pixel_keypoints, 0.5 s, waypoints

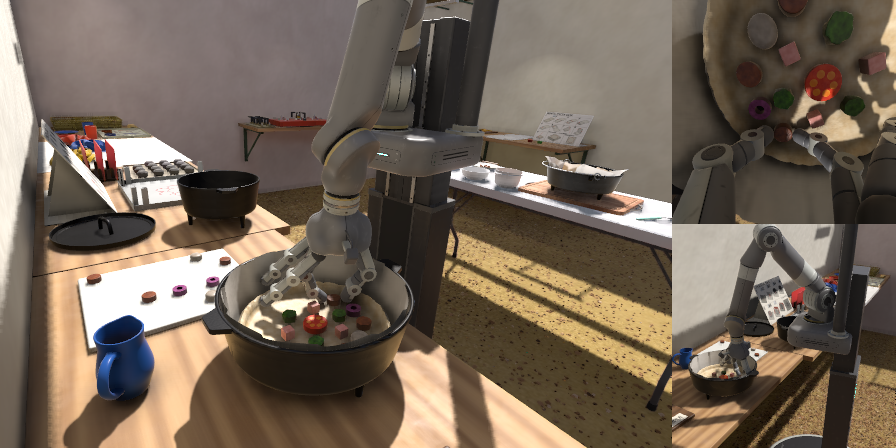R -4 128 706, -7 89 46, -99 0 -16, 25, tips 0 -26 176, 30 125 157, 0 22 178, -30 125 157. Base. Camera 439, 5 -93 -35

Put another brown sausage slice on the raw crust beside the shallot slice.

R501519501502601499489602503t500503499i500497502m500495499r500495504 B500500500
